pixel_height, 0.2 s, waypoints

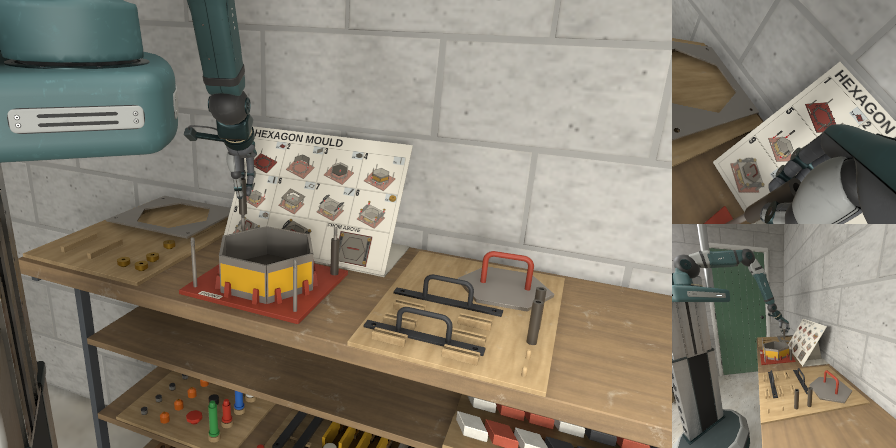R -198 388 1232, 0 100 0, 14 0 99, 9, tips 16 34 124, 21 59 125, 4 58 125. Base. Camera 553, 1 35 94, 100 -3 0

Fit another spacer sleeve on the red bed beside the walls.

R241195153500500500491t503510497i499493497m500497499 B500500500
